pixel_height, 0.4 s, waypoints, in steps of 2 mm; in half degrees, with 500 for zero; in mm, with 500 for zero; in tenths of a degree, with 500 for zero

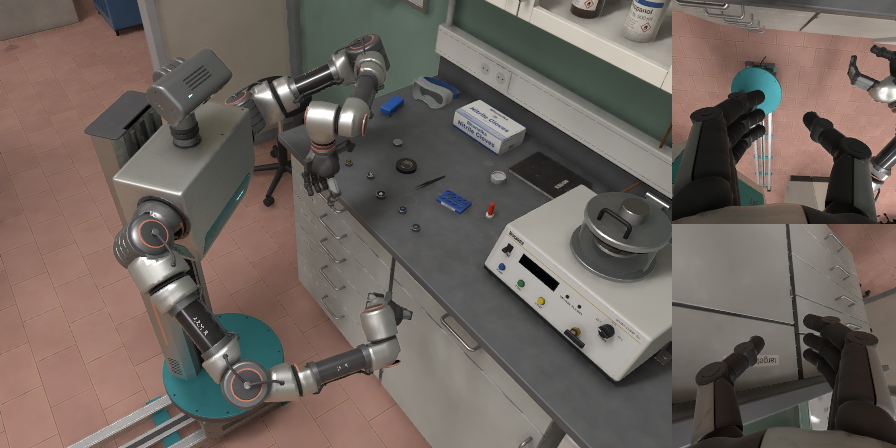R 154 1255 948, 21 68 70, -96 -1 30, 45, tips 0 -32 145, 23 30 147, 0 30 147, -23 30 147. L -25 987 1112, 1 100 0, 55 0 -84, 44, tips 0 32 145, 23 -30 147, 0 -30 147, -23 -29 147. Base. Camera 2056, 0 70 71, 100 -1 0

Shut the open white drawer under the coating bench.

done
